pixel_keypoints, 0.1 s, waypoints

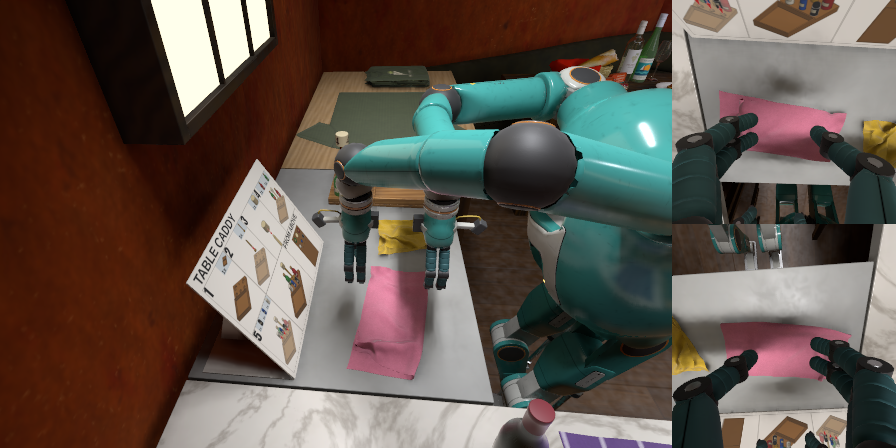R 194 92 780, 5 79 61, -12 61 -78, 56, tips 0 -37 145, 12 36 146, -12 35 146. L 44 83 801, 5 79 61, 11 -61 78, 56, tips 0 37 145, 12 -36 147, -12 -36 147. Base. Camera 711, -4 -79 -61

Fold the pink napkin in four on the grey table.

R597524539586570537587612534t500500500i500500500m500500500 L522516541528561535525602532t500500500i500500500m500499500 B500500500
